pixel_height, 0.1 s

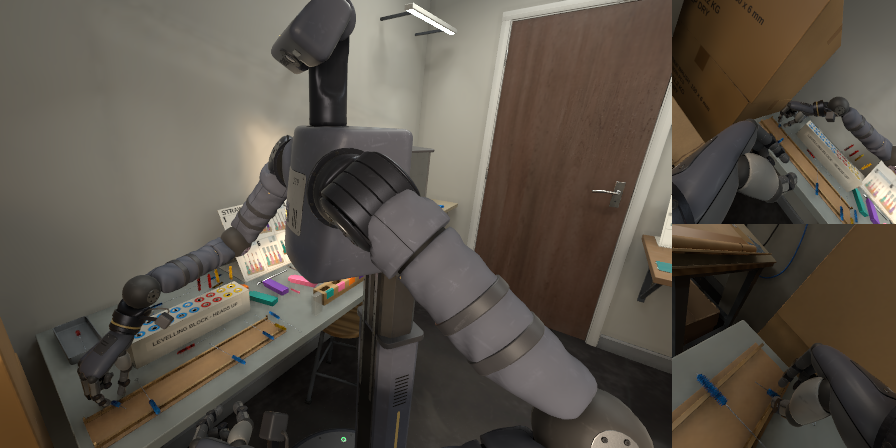R -471 562 507, -3 100 2, -47 0 -88, 6, tips 15 32 124, 15 62 126, 7 44 74, -10 40 66, -21 40 59. L -173 452 378, -18 24 95, 98 -5 20, 6, tips 15 -32 125, 15 -62 125, 7 -44 74, -10 -40 66, -21 -39 59. Base. Camera 603, 0 32 95, 100 -1 0

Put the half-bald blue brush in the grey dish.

R114399027500500500499t500501500i500500500m500500499l500500499 L227410151500500500501t500500500i500500500m500500499r500500500l500500500 B500500500
